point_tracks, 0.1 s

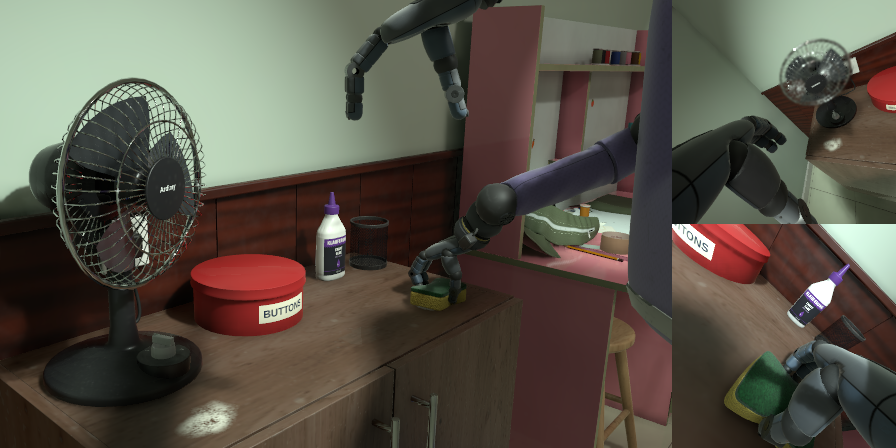R 184 123 1194, -2 97 24, -75 -17 64, 44, tips 17 7 105, 26 66 106, 7 66 106. L 69 -114 631, -2 97 24, 100 1 6, 83, tips 17 11 104, 26 -92 107, 7 -92 107. Camera 1225, 2 -97 -24
0: (439.5, 226.9, 1.165)
1: (450.7, 294.7, 1.173)
2: (421.1, 286.3, 1.214)
3: (0.017, 0.007, 0.105)
4: (0.026, 0.066, 0.106)
5: (0.007, 0.066, 0.106)
10: (411.8, -26.7, 0.602)
11: (458.2, 105.8, 0.634)
12: (353.1, 104.1, 0.628)
13: (0.017, 0.011, 0.104)
14: (0.026, -0.092, 0.107)
15: (0.007, -0.092, 0.107)

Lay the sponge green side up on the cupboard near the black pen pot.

0: (434.9, 228.1, 1.162)
1: (442.8, 294.9, 1.176)
2: (420.4, 288.5, 1.207)
3: (0.017, 0.013, 0.105)
4: (0.026, 0.063, 0.106)
5: (0.007, 0.063, 0.106)
10: (411.7, -26.6, 0.602)
11: (457.9, 105.9, 0.634)
12: (352.9, 104.1, 0.629)
